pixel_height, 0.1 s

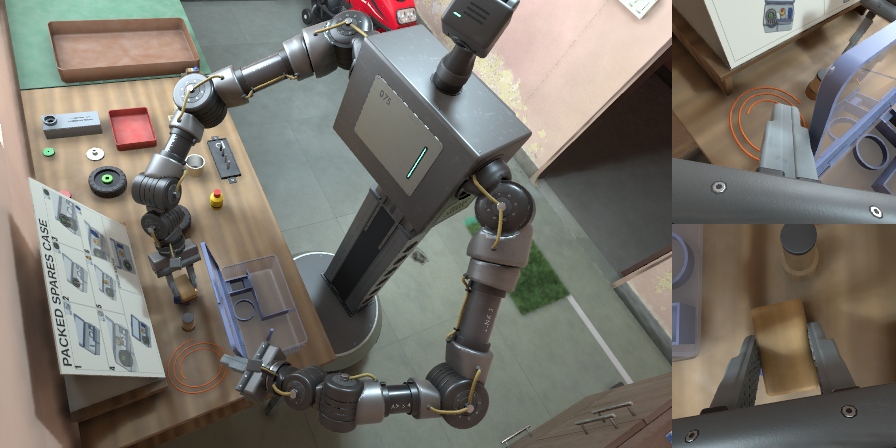R -115 1111 484, 29 87 -41, -82 0 -58, 39. L 18 997 271, -74 57 35, 42 0 91, 0. Base. Camera 1169, 21 81 55, 97 -26 0

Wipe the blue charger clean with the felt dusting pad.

R184280054500500500490 L227360172500500500501 B500500500
